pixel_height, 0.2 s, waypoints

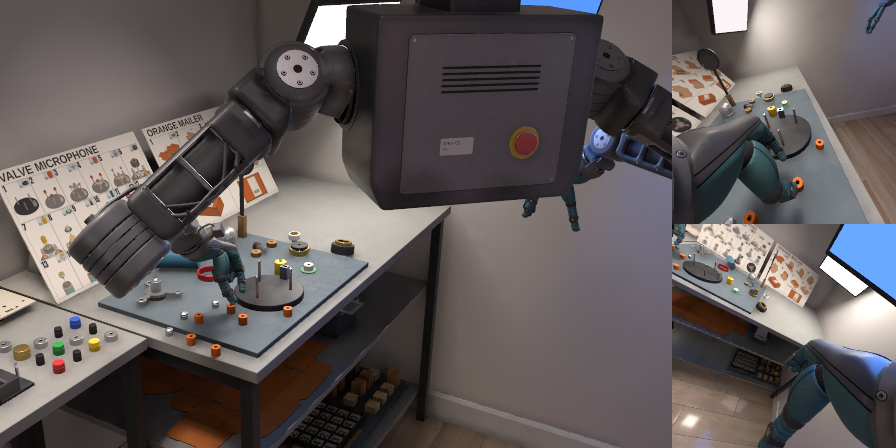R 493 570 1516, -1 100 0, -73 -1 68, 96, tips 15 -12 123, 21 106 124, 4 106 125, -13 107 122. L -176 658 1294, 33 94 -8, -23 0 -97, 20, tips 15 -22 124, 15 -71 125, 6 -43 75, -10 -40 66. Base. Camera 738, 1 37 93, 100 -3 0

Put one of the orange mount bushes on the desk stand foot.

R550218168 L236299063500500500499t500500500i500500500m500500500r500500500
